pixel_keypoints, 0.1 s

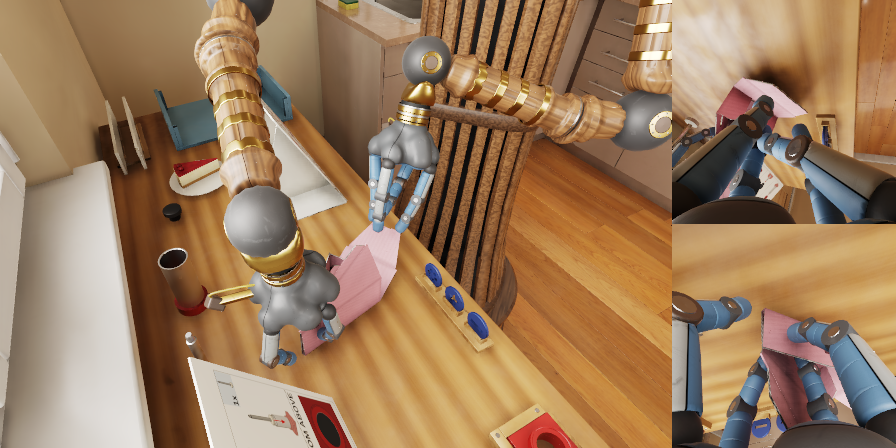R -43 170 681, 15 61 78, 53 -71 46, 73, tips 0 -60 179, 18 0 179, -1 33 190, -23 1 181. L 103 -21 804, -18 90 39, 52 -24 82, 0, tips 0 -28 160, 25 -5 188, -1 -37 191, -32 -4 190. Base. Camera 646, -4 -72 -69

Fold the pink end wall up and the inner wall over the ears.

R457599499459684501488618498t500500500i492500496m500500500r508499497 L576389547563472541559474542t500499499i507500501m500504499r500499500
